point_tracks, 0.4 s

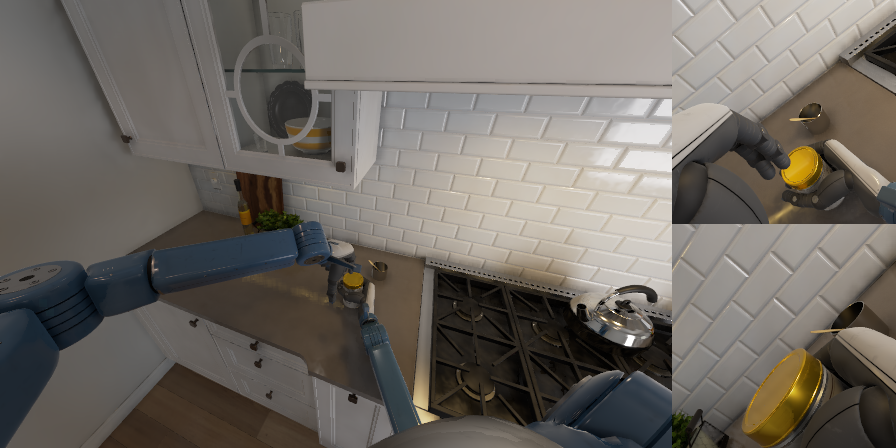R 29 239 991, -74 -29 61, 67 -39 63, 18, tips 19 41 173, 29 88 176, 6 72 175, -18 81 172, -39 124 155. L 15 186 762, 3 83 56, -39 53 -76, 110, tips 21 -1 177, 33 -132 178, 9 -132 178, -14 -57 94, -30 -56 84. Camera 819, 0 -84 -54
0: (365.4, 293.7, 0.918)
1: (338.9, 282.6, 0.979)
2: (344.9, 277.7, 1.003)
3: (0.019, 0.041, 0.173)
4: (0.029, 0.088, 0.176)
5: (0.006, 0.072, 0.175)
6: (-0.018, 0.081, 0.172)
7: (-0.039, 0.124, 0.155)
10: (339.0, 252.5, 0.695)
11: (331.5, 296.0, 0.713)
12: (346.6, 267.3, 0.811)
13: (0.021, -0.001, 0.177)
14: (0.033, -0.132, 0.178)
15: (0.009, -0.132, 0.178)
16: (-0.014, -0.057, 0.094)
17: (-0.030, -0.056, 0.084)

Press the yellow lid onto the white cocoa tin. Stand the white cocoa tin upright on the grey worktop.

0: (365.4, 293.7, 0.918)
1: (340.3, 281.7, 0.985)
2: (343.8, 278.8, 0.999)
3: (0.021, 0.060, 0.169)
4: (0.029, 0.079, 0.174)
5: (0.005, 0.071, 0.174)
6: (-0.018, 0.079, 0.172)
7: (-0.039, 0.124, 0.156)
10: (337.5, 255.5, 0.687)
11: (329.7, 299.7, 0.704)
12: (345.4, 270.6, 0.803)
13: (0.022, -0.001, 0.177)
